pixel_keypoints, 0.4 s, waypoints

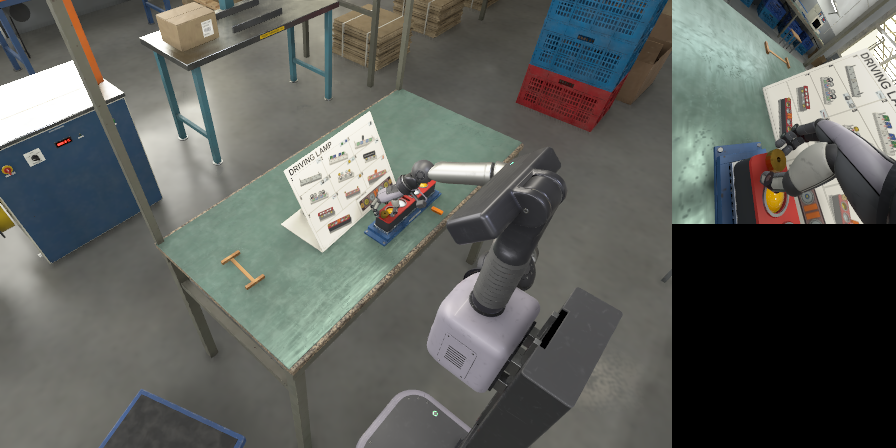R 159 -34 1421, -1 66 75, -100 -6 4, 34, tips 13 16 105, 20 63 105, 5 63 106, -9 34 55. Base. Camera 1915, 1 -68 -74

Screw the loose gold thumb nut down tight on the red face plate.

R551443500552478508543488491t500505500i500495500m500494500r500500500 B500500500
